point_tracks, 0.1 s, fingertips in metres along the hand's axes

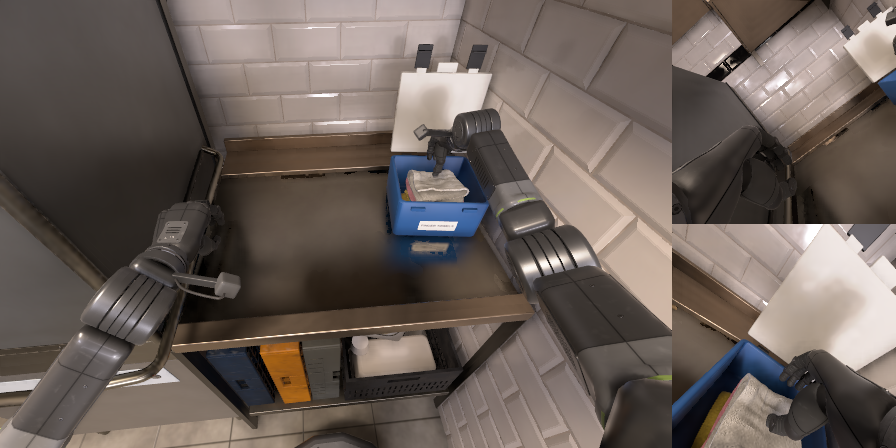R 271 -167 807, 1 57 82, 3 -82 57, 49, tips 15 14 125, 21 78 126, 4 78 125, -12 79 122, -27 81 109. L -224 12 544, -1 11 99, 1 99 -11, 18, tips 15 -30 124, 21 -64 125, 4 -63 125, -13 -64 122, -27 -66 109. Base. Head -6 46. Camera 1476, 0 -70 -72
0: (446.1, 126.1, 0.709)
1: (434.8, 171.7, 0.788)
2: (430.8, 154.3, 0.827)
3 thumb: (0.015, 0.014, 0.125)
4 index: (0.021, 0.078, 0.126)
5 middle: (0.004, 0.078, 0.125)
6 ring: (-0.012, 0.079, 0.122)
7 little: (-0.027, 0.081, 0.109)
10: (181.9, 222.0, 0.424)
11: (214.6, 239.5, 0.541)
12: (215.3, 219.0, 0.546)
13 thumb: (0.015, -0.030, 0.124)
14 index: (0.021, -0.064, 0.125)
15 middle: (0.004, -0.063, 0.125)
16 ring: (-0.013, -0.064, 0.122)
17 little: (-0.027, -0.066, 0.109)
base: (0.000, 0.000, 0.000)
head: (-0.098, 0.798)

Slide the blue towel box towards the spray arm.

0: (447.8, 118.7, 0.683)
1: (436.0, 166.6, 0.762)
2: (431.8, 149.0, 0.801)
3 thumb: (0.015, 0.015, 0.124)
4 index: (0.021, 0.078, 0.125)
10: (181.9, 222.1, 0.424)
11: (214.7, 239.5, 0.541)
12: (215.3, 219.0, 0.546)
13 thumb: (0.015, -0.029, 0.124)
14 index: (0.021, -0.063, 0.126)
head: (-0.097, 0.799)
